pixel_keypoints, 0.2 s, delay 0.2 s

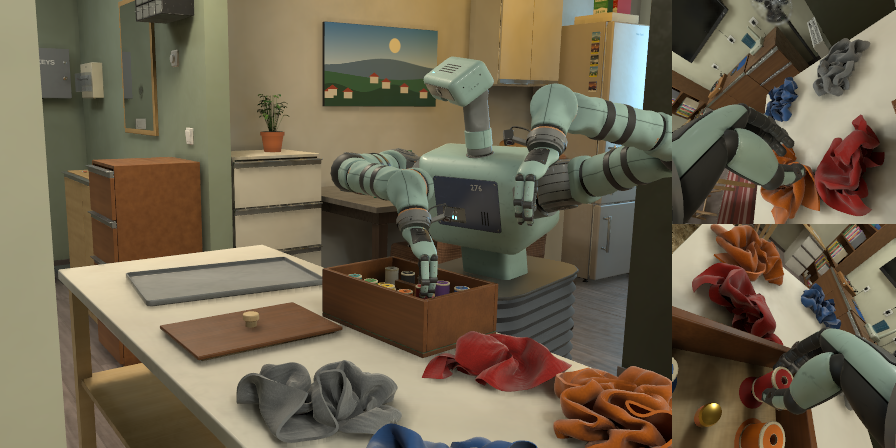R 164 121 1241, 0 99 17, 8 17 -98, 21, tips 13 22 104, 18 55 105, 4 56 105. L 314 -13 1112, -1 98 18, 49 -15 86, 21, tips 12 -23 104, 18 -56 105, 3 -56 105. Base. Camera 442, 0 -98 -17

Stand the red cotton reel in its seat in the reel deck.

R589516503585608497589614509t501514496i500491498m500496499 L692378500691485502685490498t500500500 B500500500
